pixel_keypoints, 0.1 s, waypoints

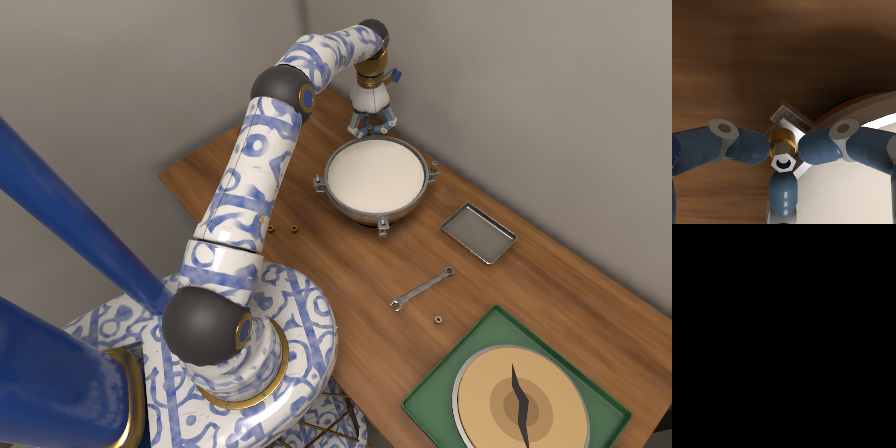R 84 -237 1053, 6 56 83, 23 80 -55, 20, tips 0 -19 132, 16 9 132, -15 8 132. Base. Camera 1642, -7 -55 -83

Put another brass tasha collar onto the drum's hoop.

R533301499530350502535368498t500499500i501501500m499502500 B500500500
